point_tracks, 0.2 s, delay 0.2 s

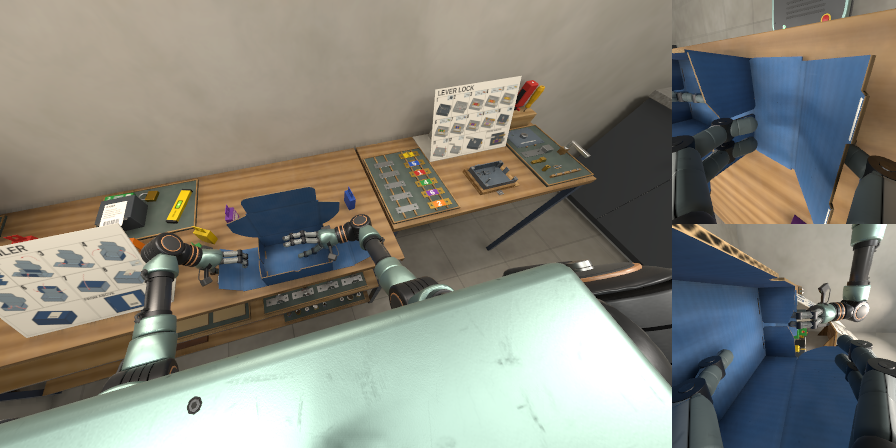R -137 84 759, -95 30 6, -20 -46 -86, 115, tips 0 -66 146, 12 66 147, -12 66 147. L -333 147 766, 49 34 80, -84 44 32, 53, tips 0 36 133, 12 -34 134, -12 -35 134. Base. Camera 771, 0 -52 -86
0: (328.3, 237.2, 0.752)
1: (301.2, 254.4, 0.818)
2: (287.0, 239.8, 0.701)
3: (0.000, -0.066, 0.146)
4: (0.012, 0.066, 0.147)
5: (-0.012, 0.066, 0.147)
10: (204.3, 258.3, 0.670)
11: (230.4, 269.9, 0.778)
12: (245.4, 261.8, 0.755)
13: (0.000, 0.036, 0.133)
14: (0.012, -0.034, 0.134)
15: (-0.012, -0.035, 0.134)
base: (0.000, 0.000, 0.000)

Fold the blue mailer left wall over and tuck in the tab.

0: (328.9, 239.3, 0.763)
1: (301.8, 256.9, 0.829)
2: (287.9, 241.0, 0.703)
3: (0.000, -0.086, 0.139)
10: (203.0, 249.9, 0.633)
11: (233.7, 262.4, 0.740)
12: (248.4, 252.6, 0.709)
13: (0.000, 0.039, 0.137)
14: (0.012, -0.037, 0.138)
15: (-0.012, -0.037, 0.138)
